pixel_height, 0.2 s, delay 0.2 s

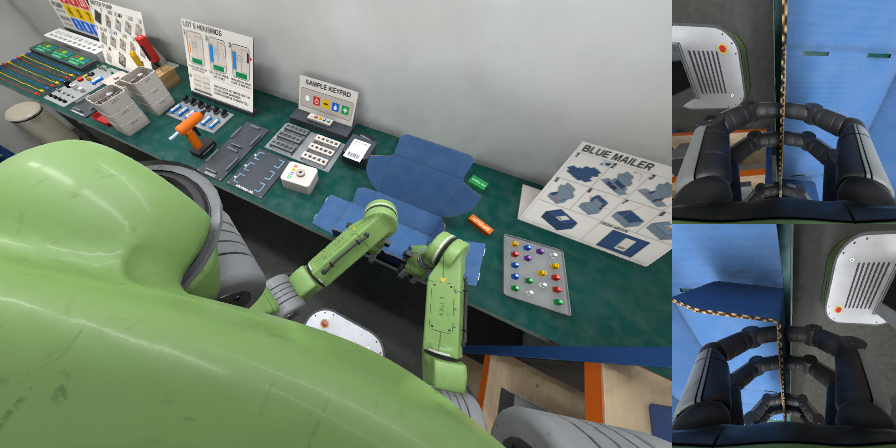R 235 719 226, -6 98 19, -45 14 -88, 0, tips 18 -8 130, 18 6 130, -18 6 130, -18 -9 130. L 121 721 289, 5 99 10, 45 -11 88, 0, tips 18 5 129, 18 -9 128, -18 -9 129, -18 5 130. Base. Camera 764, 0 88 47, 100 0 0

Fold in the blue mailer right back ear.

R405265037498499501500t500516488i500477481m500478482r500525481 L370248042499500501500t500501500i500499500m500499500r500501500 B500500500
